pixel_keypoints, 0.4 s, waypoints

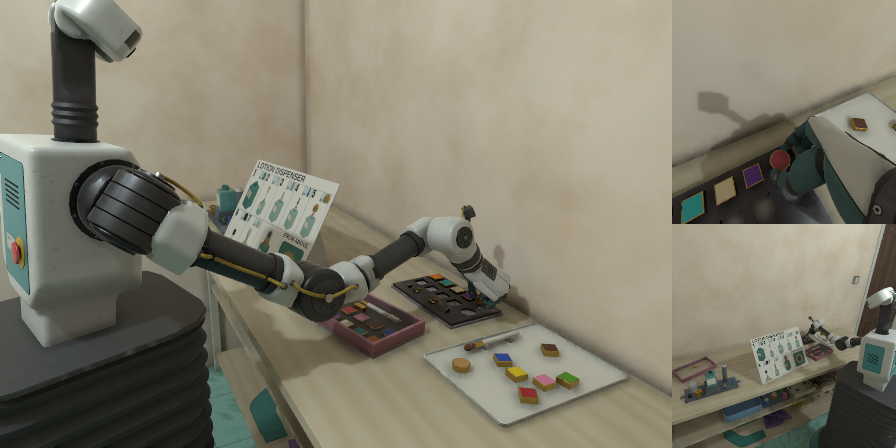R 337 167 1121, 1 65 76, 93 27 -24, 16, tips 15 26 124, 15 68 125, 7 45 62, -10 42 56, -22 41 51. Base. Camera 534, 1 -95 -30

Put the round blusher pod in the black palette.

R659567502642610500651614503t501513497i502487496m500500500r500500500l500500500 B500500500
